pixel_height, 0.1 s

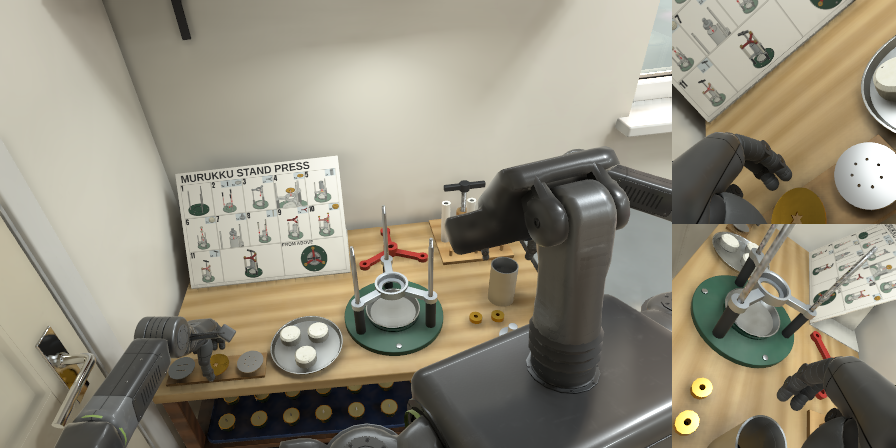R 295 659 767, 0 100 0, -97 0 24, 71, tips 15 4 124, 24 90 126, 6 90 125, -10 40 66, -21 39 59. L -343 760 625, 0 100 0, 2 0 -100, 62, tips 15 -8 125, 23 -86 126, 6 -86 125, -10 -40 66, -21 -39 59. Base. Camera 794, -6 58 82, 99 11 0

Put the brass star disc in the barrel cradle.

R506252135500500500501t500500501i500500500m500500500r500500499l500500500 L214361025500500500501t500500500i500500500m500500500r500499499l500500500 B500500500
